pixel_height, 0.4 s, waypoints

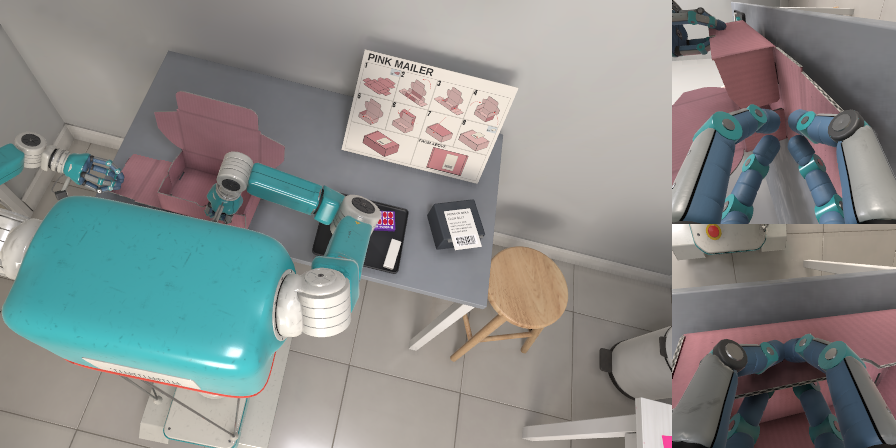R -179 1172 558, -26 96 -2, -48 -11 87, 1, tips 0 -7 122, 8 0 122, 0 7 123, -7 0 123. L -454 1197 651, 93 32 -18, -36 66 -66, 14, tips 0 14 123, 13 0 123, 0 -14 123, -13 0 123. Base. Camera 1256, 9 90 42, 99 -10 0

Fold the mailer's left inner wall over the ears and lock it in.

R235196158480494505499t500519487i472500478m500472477r530500476 L118183052500499500501t500500499i500500500m500500500r499500500 B500500500
